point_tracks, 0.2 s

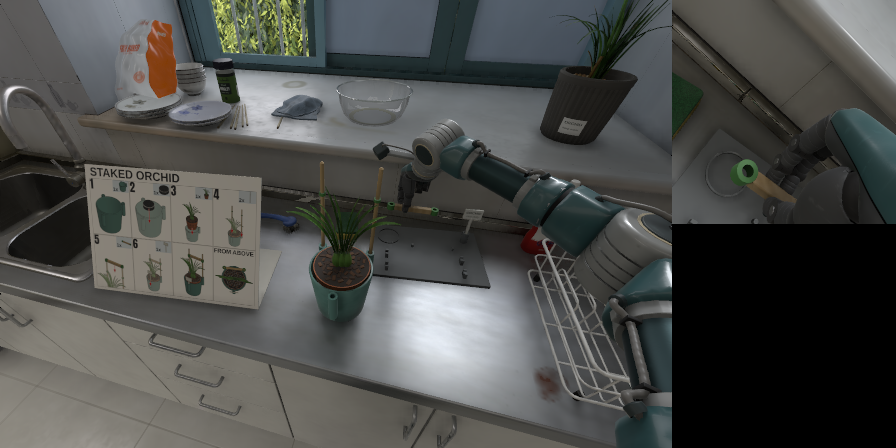R 173 -49 734, -4 81 59, 8 -58 81, 7, tips 15 34 124, 23 57 126, 7 55 125, -10 43 55, -22 42 51. Base. Head -5 40. Camera 589, 0 -76 -64
0: (413.3, 158.6, 0.664)
1: (404.4, 206.3, 0.723)
2: (403.3, 200.6, 0.745)
3: (0.015, 0.034, 0.124)
4: (0.023, 0.057, 0.126)
5: (0.007, 0.055, 0.125)
6: (-0.010, 0.043, 0.055)
7: (-0.022, 0.042, 0.051)
base: (0.000, 0.000, 0.000)
head: (-0.079, 0.697)

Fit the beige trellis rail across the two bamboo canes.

0: (405.3, 144.6, 0.623)
1: (395.9, 195.6, 0.685)
2: (395.2, 191.5, 0.701)
3: (0.015, 0.049, 0.119)
4: (0.022, 0.050, 0.123)
5: (0.006, 0.047, 0.120)
6: (-0.010, 0.043, 0.056)
7: (-0.021, 0.041, 0.051)
head: (-0.081, 0.697)
